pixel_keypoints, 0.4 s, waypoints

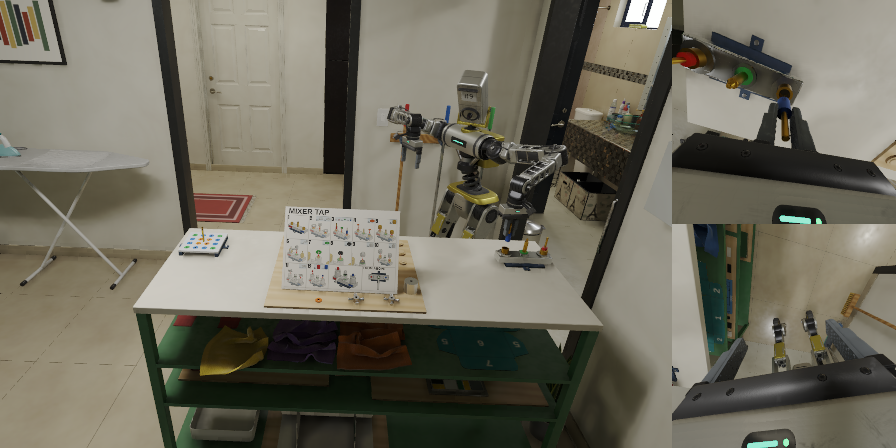R 366 -303 2145, -3 90 44, -42 -41 81, 110. L 704 35 1769, -3 90 44, -99 3 -12, 18. Base. Camera 927, 3 -90 -44

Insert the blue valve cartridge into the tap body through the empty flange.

R575371500 L676479506666520506672519505
